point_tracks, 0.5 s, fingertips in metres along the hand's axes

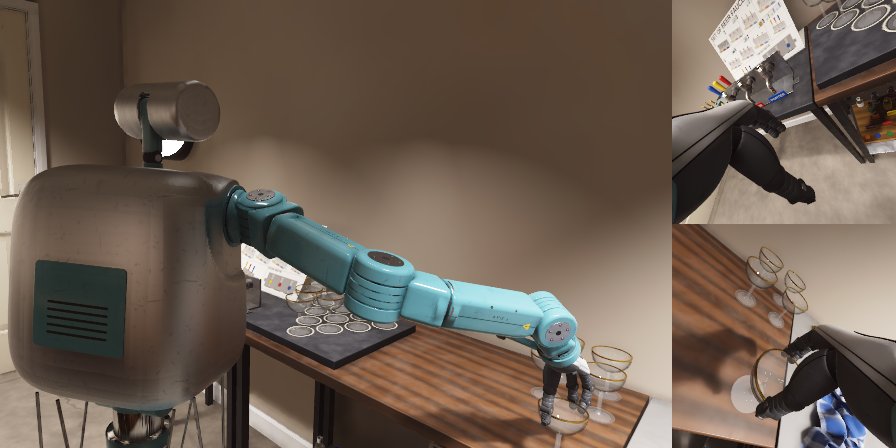R 407 336 838, -4 99 16, 84 -5 53, 76, tips 16 4 126, 21 96 127, 4 94 126. L -437 236 1303, -4 99 16, -22 15 -96, 88, tips 15 5 124, 21 -98 125, 4 -98 125. Base. Camera 555, 4 -99 -16
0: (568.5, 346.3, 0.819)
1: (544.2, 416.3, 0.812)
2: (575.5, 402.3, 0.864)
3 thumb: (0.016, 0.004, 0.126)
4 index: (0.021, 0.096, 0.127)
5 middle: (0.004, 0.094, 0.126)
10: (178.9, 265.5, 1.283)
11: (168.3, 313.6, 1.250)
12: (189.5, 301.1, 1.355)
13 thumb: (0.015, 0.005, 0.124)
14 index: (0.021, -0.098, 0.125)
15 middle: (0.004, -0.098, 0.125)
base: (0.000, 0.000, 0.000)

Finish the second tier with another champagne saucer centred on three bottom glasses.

0: (529.5, 316.8, 0.867)
1: (510.8, 382.6, 0.862)
2: (533.2, 370.8, 0.913)
3 thumb: (0.016, 0.024, 0.126)
4 index: (0.020, 0.081, 0.129)
5 middle: (0.005, 0.085, 0.125)
10: (178.8, 265.5, 1.283)
11: (168.2, 313.6, 1.251)
12: (189.4, 301.1, 1.355)
